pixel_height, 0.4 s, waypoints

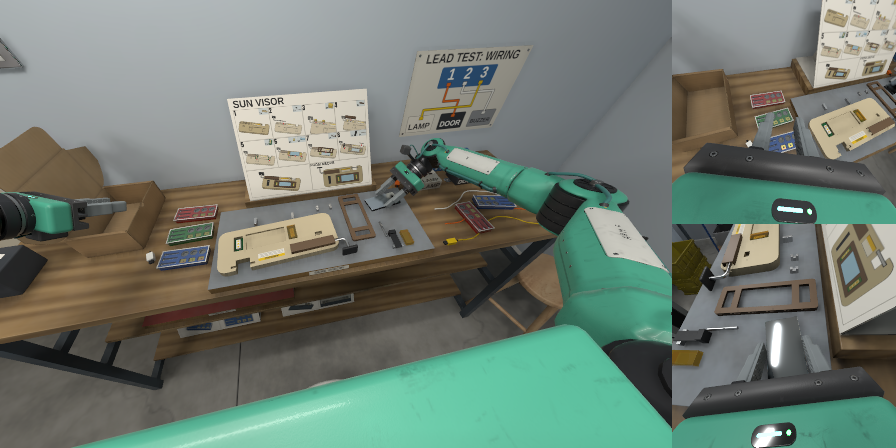R 162 517 582, -72 63 -29, -37 0 93, 54. L -459 321 339, 18 59 79, 97 1 -23, 30. Base. Head -12 48. Camera 561, 0 74 67, 100 0 0

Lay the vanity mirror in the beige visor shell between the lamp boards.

R382192067500500500490 L109204240 B500500500
